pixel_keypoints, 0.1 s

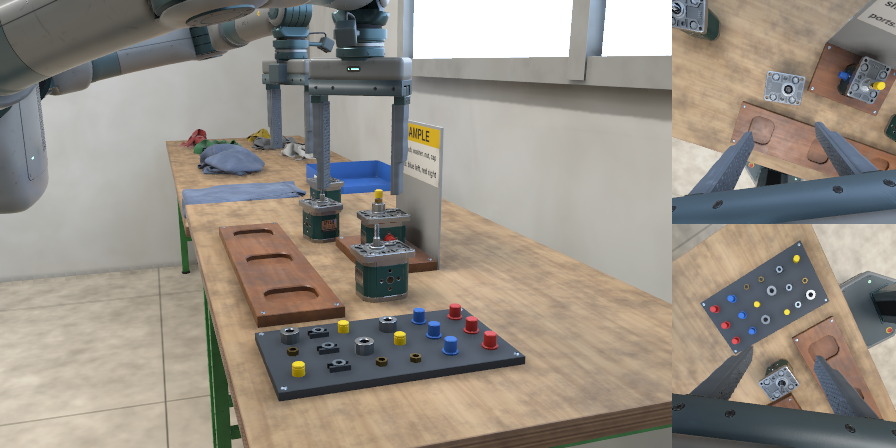R 32 -57 883, 0 97 25, -93 -9 37, 95. L -86 -158 1288, 1 97 25, 70 17 -69, 95. Base. Camera 368, -1 -97 -25

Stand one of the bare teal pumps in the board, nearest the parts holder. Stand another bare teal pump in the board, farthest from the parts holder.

R529317541564451528496439550 L462293543486383551442379534 B500500500
